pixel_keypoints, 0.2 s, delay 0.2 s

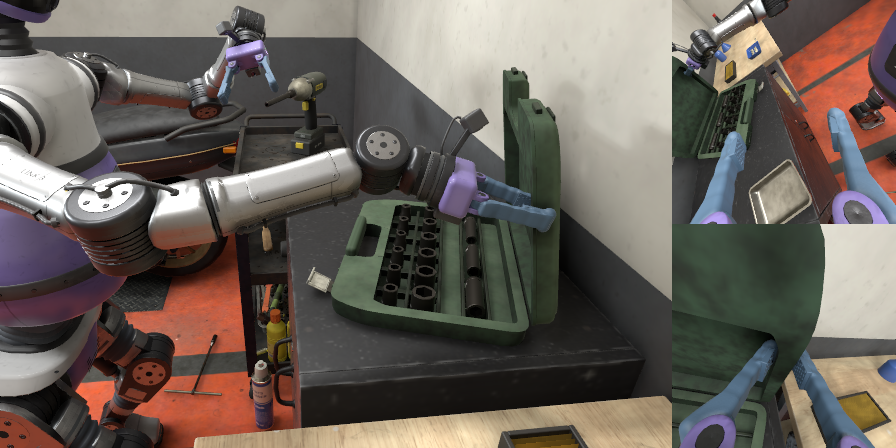R 253 -15 609, 95 32 -7, -22 45 -86, 18. L -189 -287 1049, 10 87 -48, -97 19 15, 100. Camera 485, 2 -88 -47

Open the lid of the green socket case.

R632434484722474484727491490 L411242500
